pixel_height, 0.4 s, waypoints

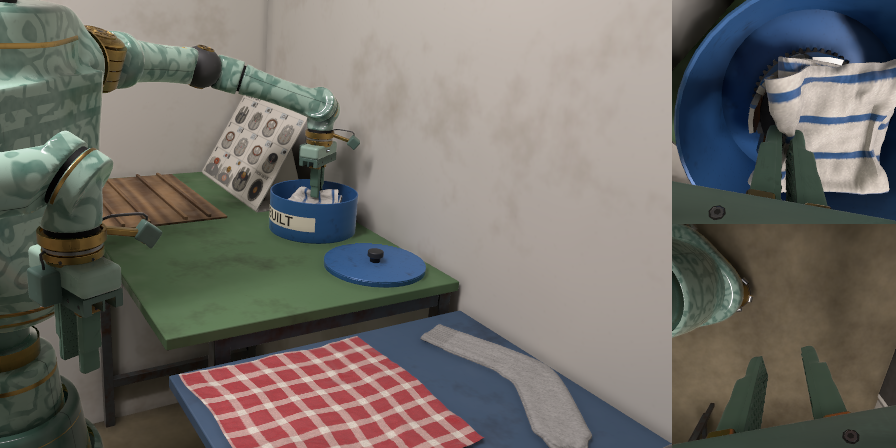R -264 400 665, 0 100 0, 77 0 -64, 30. L -17 450 1567, 0 100 0, -41 0 -91, 6. Base. Camera 537, 2 32 95, 100 -7 0

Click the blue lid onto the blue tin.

R078353137500500500500 L319188089500501500524 B500500500
